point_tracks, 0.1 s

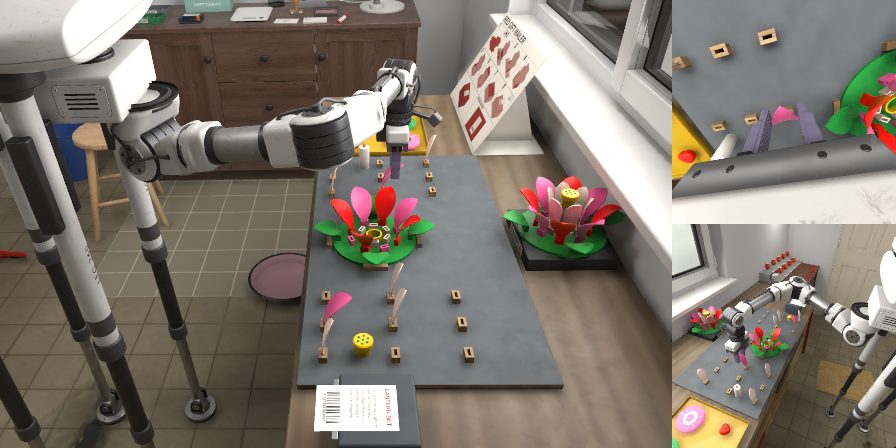R 137 -128 1312, 2 82 57, -3 57 -82, 36. Base. Camera 733, -3 -82 -57
0: (395.9, 120.3, 1.243)
1: (393.1, 162.2, 1.335)
2: (394.4, 173.9, 1.289)
base: (0.000, 0.000, 0.000)

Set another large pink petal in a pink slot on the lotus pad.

0: (396.3, 105.8, 1.214)
1: (393.9, 149.8, 1.304)
2: (394.2, 160.8, 1.262)
